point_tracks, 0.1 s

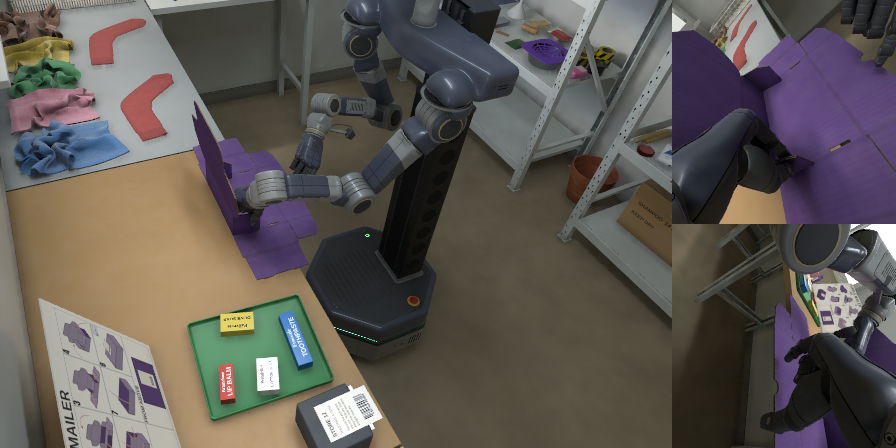R -107 -125 1589, -49 73 48, 10 59 -80, 52, tips 15 1 125, 15 93 125, 6 43 74, -10 40 66, -21 39 60. L -224 -16 1430, -15 70 70, 52 65 -55, 0, tips 13 -36 124, 17 -46 124, 6 -45 63, -10 -43 56, -22 -42 51. Base. Camera 1087, 10 -69 -72
0: (318.2, 148.3, 1.532)
1: (298.1, 174.3, 1.618)
2: (299.2, 187.2, 1.560)
3: (0.015, 0.001, 0.125)
4: (0.015, 0.093, 0.125)
5: (0.006, 0.043, 0.074)
6: (-0.010, 0.040, 0.066)
7: (-0.021, 0.039, 0.060)
10: (252.5, 183.0, 1.346)
11: (252.1, 219.6, 1.424)
12: (248.8, 214.7, 1.435)
13: (0.013, -0.036, 0.124)
14: (0.017, -0.046, 0.124)
15: (0.006, -0.045, 0.063)
16: (-0.010, -0.043, 0.056)
17: (-0.022, -0.042, 0.051)
base: (0.000, 0.000, 0.000)

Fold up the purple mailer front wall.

0: (324.3, 155.8, 1.550)
1: (302.3, 180.7, 1.633)
2: (305.7, 194.5, 1.577)
5: (0.006, 0.043, 0.075)
6: (-0.010, 0.041, 0.066)
10: (251.4, 188.3, 1.356)
11: (252.2, 224.2, 1.435)
12: (248.9, 219.3, 1.446)
13: (0.019, -0.067, 0.110)
14: (0.024, -0.017, 0.105)
17: (-0.021, -0.041, 0.052)
